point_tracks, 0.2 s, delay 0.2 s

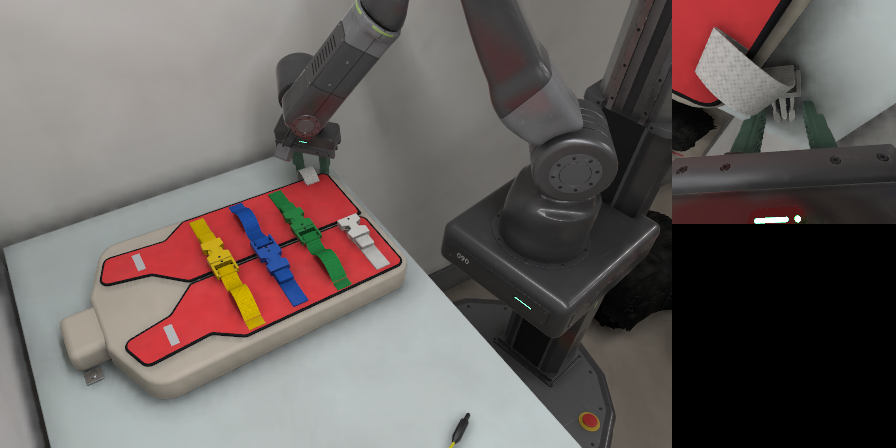R -45 -105 1147, 6 56 83, -95 -21 21, 40. Camera 746, 1 -71 -70
0: (305.4, 125.7, 1.047)
1: (326.3, 171.6, 1.140)
2: (297.2, 165.7, 1.153)

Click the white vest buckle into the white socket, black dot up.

0: (304.7, 122.8, 1.045)
1: (321.1, 168.3, 1.139)
2: (300.7, 164.4, 1.148)
